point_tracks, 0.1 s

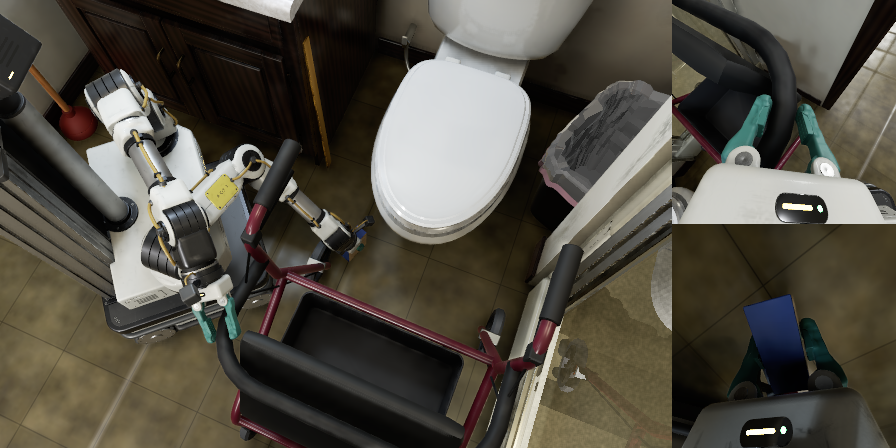R 51 52 1670, 27 11 96, 74 61 -28, 34. L -192 182 957, 29 94 18, -92 22 32, 27. Camera 1687, -4 -38 -93
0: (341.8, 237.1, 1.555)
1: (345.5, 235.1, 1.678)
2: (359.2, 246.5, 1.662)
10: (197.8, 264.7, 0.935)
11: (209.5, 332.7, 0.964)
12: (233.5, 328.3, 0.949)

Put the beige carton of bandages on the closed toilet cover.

0: (340.5, 237.4, 1.548)
1: (344.6, 235.7, 1.670)
2: (357.7, 246.6, 1.655)
10: (197.6, 265.0, 0.935)
11: (216.3, 331.7, 0.960)
12: (226.5, 329.8, 0.953)
